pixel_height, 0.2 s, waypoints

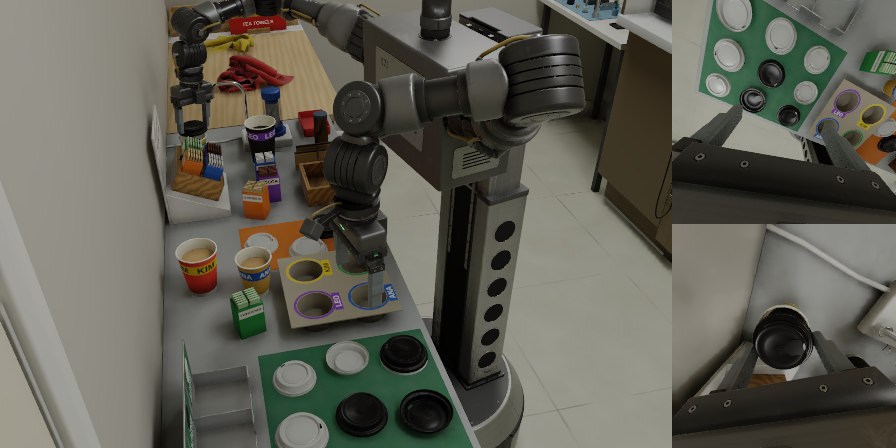R -436 827 1708, -8 99 -10, 68 13 72, 77. L 13 673 818, 0 100 0, -41 0 91, 110. Base. Camera 955, -2 57 82, 100 3 0

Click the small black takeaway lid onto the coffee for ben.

R192131104501501501498 L357276282 B500500500
